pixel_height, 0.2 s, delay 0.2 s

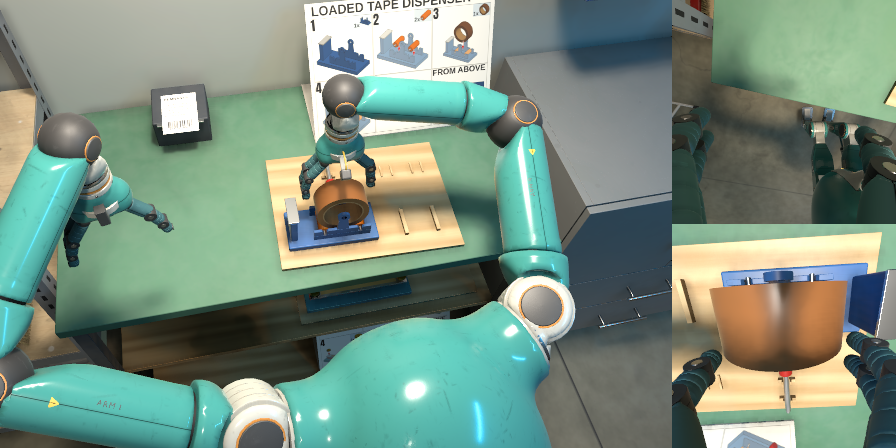R 45 931 698, 0 100 -3, -98 0 -18, 114, tips 0 -67 145, 12 64 147, -12 64 147. L -307 809 487, 0 100 0, 92 0 38, 126, tips 0 75 145, 12 -74 147, -12 -74 147. Base. Camera 1038, 4 84 54, 100 -4 0

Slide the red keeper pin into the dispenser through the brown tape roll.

R331169077489500498501t500500500i500501500m500501500 L118238229 B500500500
